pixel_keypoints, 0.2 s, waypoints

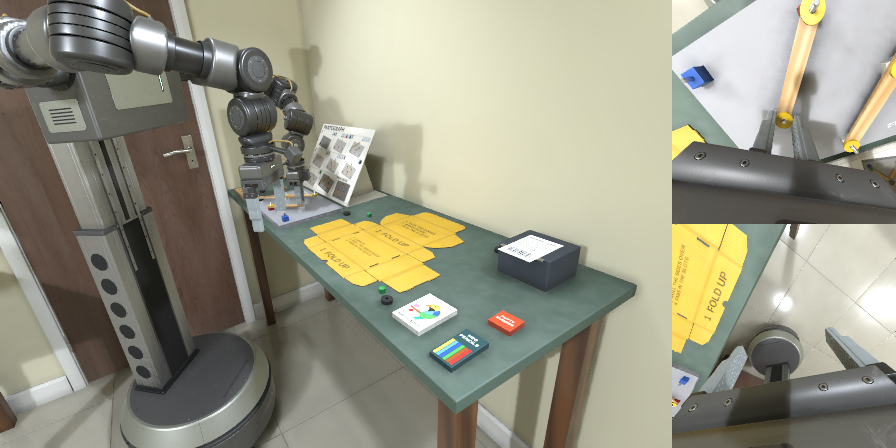R -142 -20 768, 10 92 38, -24 39 -89, 110. L -132 -89 1326, 10 92 39, 17 -40 90, 23. Base. Camera 1261, -10 -92 -38

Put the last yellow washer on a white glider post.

R424403500 L459418501464463493463466509 B500500500
